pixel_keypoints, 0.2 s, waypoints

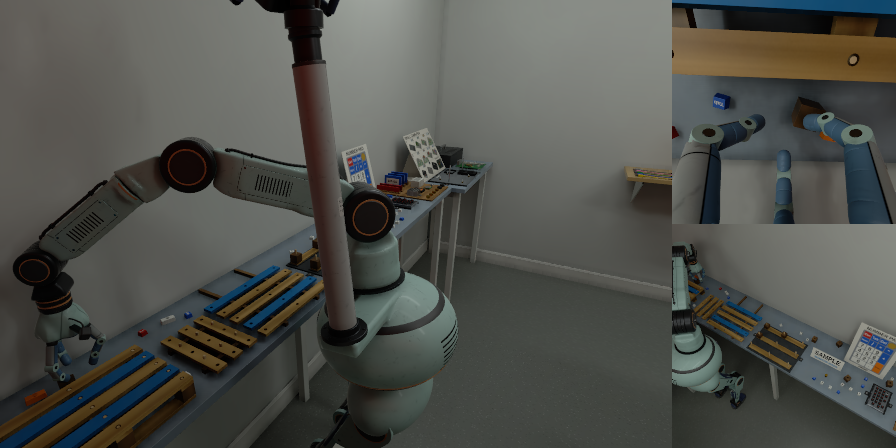R -575 309 853, 1 93 36, -86 19 -47, 50, tips 0 -33 146, 29 17 147, -28 16 147. Base. Camera 1433, -2 -93 -37

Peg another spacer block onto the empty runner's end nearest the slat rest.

R223632491258692494217712488t500500501i500500500m500500500 B500500500
